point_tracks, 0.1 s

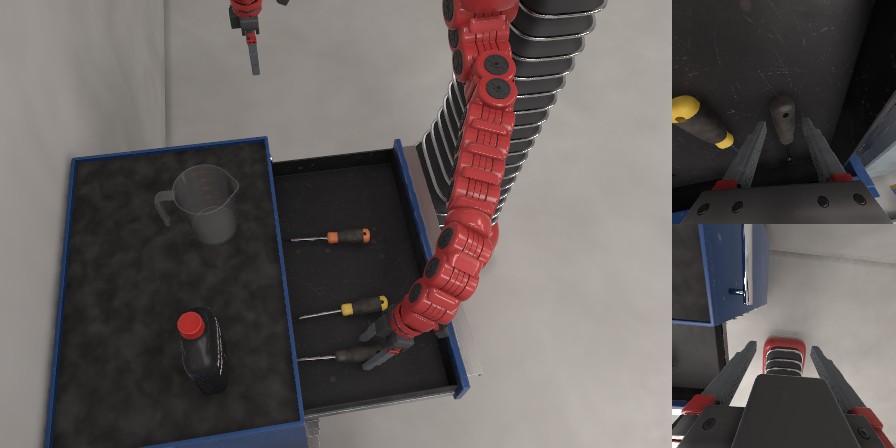R -197 -402 1338, -2 51 86, -16 -85 50, 80. L 65 267 1173, -47 55 69, 8 81 -58, 52. Camera 1177, 2 -51 -86
0: (247.3, 14.0, 1.234)
1: (255.0, 70.4, 1.313)
2: (251.3, 41.1, 1.363)
10: (397.5, 326.2, 1.090)
11: (368.0, 366.4, 1.152)
12: (364.2, 334.2, 1.194)

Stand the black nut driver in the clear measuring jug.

0: (247.5, 13.9, 1.235)
1: (255.1, 70.3, 1.313)
2: (251.4, 41.1, 1.363)
10: (393.3, 328.8, 1.102)
11: (364.7, 369.2, 1.163)
12: (360.7, 337.4, 1.205)
